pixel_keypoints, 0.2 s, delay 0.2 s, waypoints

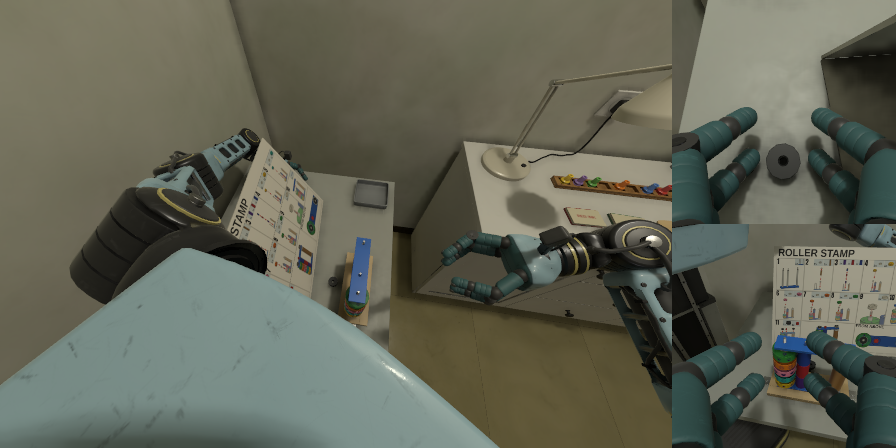R 201 78 378, -94 21 27, -3 -85 53, 32, tips 19 -24 131, 19 24 131, -19 24 131, -19 -24 131. L -135 -143 823, 66 49 57, -17 83 -52, 39, tips 19 28 132, 19 -28 131, -19 -27 131, -19 28 131. Base. Head 39 58. Camera 651, 0 -53 -85

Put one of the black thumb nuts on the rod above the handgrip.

R701550499623594496612545503t500500500i500500500m500500500r500500499 L436409500461448505465434496t500492500i500508500m500508500r500493500 B500501499 E499500
